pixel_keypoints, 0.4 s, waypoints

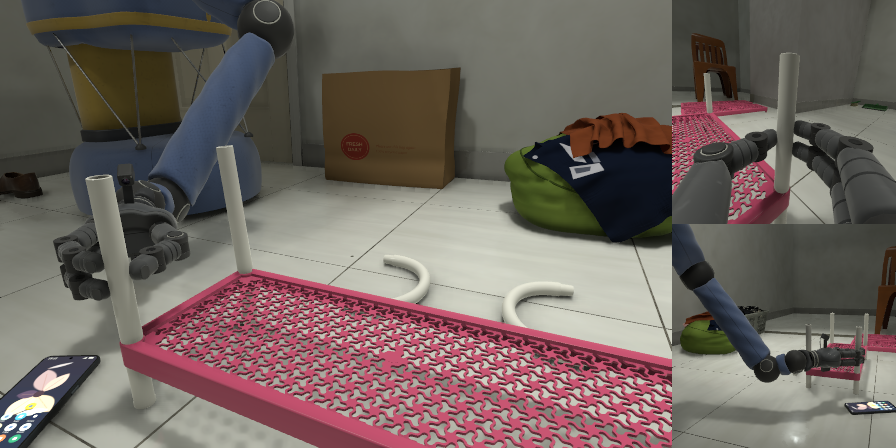R -224 48 439, 34 30 -89, -94 14 -32, 16, tips 0 -18 176, 15 20 178, -15 20 177. Camera 340, -3 -95 -31

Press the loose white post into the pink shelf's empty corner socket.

R295512500300563497270570502t500499500i500501500m500501500
